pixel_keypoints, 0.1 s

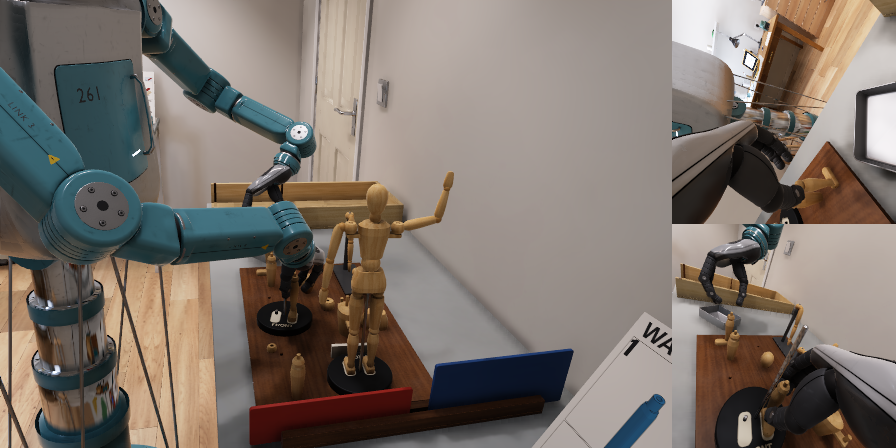R -79 122 954, -28 78 55, 61 -30 73, 28, tips 15 25 125, 23 68 126, 6 68 125. L -162 1 1148, 12 99 -10, 93 -8 36, 34, tips 15 -22 124, 24 -71 125, 6 -71 125. Base. Camera 1333, 6 -93 -36

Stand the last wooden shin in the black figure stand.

R476511490451592488469576493t500500500i500500500m500500500 L425440499443514500417517498t500500500i500500500m501500500 B500500500
